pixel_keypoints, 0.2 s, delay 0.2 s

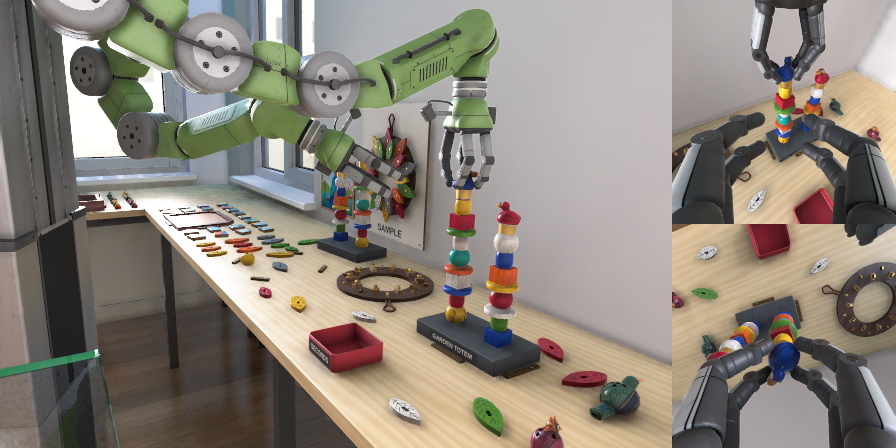R 238 -80 932, -1 98 22, -24 -21 95, 21, tips 18 -17 145, 18 19 146, -18 15 144, -18 -19 146. L 100 -79 937, 86 49 9, -2 22 -98, 42, tips 18 29 147, 18 -29 147, -18 -29 147, -18 29 147. Base. Camera 1191, 1 -98 -22

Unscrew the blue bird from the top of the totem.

R630336500630435510621433490t500507497i500484493m500491496r500515493 L497387500554439497551432503t500501500i500500500m500500500r500500500 B500500500
